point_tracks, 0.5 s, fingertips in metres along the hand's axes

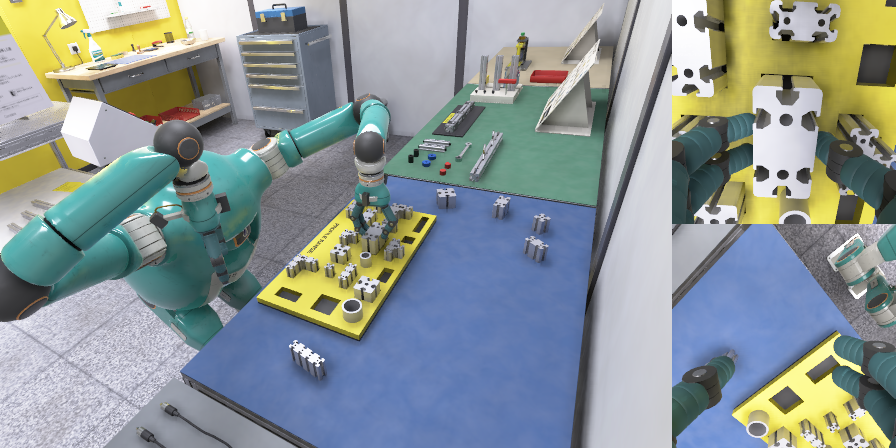R -216 71 749, 11 83 55, -36 -48 80, 67, tips 0 -43 146, 12 41 147, -12 41 147. L 100 20 1039, 10 83 55, 86 20 -47, 35, tips 0 27 145, 12 -25 146, -12 -25 146. Base. Camera 655, -11 -83 -55
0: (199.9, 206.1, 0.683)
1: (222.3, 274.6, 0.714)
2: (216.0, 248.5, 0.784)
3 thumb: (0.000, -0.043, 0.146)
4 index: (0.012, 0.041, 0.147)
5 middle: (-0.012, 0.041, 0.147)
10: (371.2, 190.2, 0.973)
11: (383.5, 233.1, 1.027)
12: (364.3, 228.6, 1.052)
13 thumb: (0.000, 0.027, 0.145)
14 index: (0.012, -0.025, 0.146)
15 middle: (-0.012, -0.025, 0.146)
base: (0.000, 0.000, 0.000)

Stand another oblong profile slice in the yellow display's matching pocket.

0: (199.9, 206.1, 0.683)
1: (222.3, 274.7, 0.714)
2: (215.9, 248.3, 0.784)
4 index: (0.012, 0.042, 0.147)
10: (371.6, 194.7, 0.980)
11: (381.1, 236.4, 1.037)
12: (367.1, 233.0, 1.056)
13 thumb: (0.000, 0.012, 0.141)
14 index: (0.012, -0.013, 0.143)
15 middle: (-0.012, -0.014, 0.143)
